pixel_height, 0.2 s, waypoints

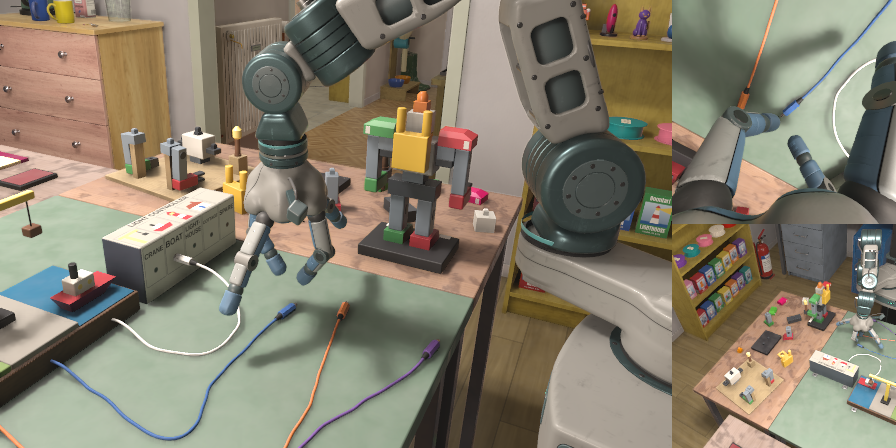R -48 391 712, 5 100 7, -84 0 54, 21, tips 0 -20 157, 124 0 138, 0 20 157, -124 0 138. Base. Camera 460, 1 41 91, 100 -3 0

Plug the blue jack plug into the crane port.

R289271063500500500501t500500500i500500501m500500500r500500500
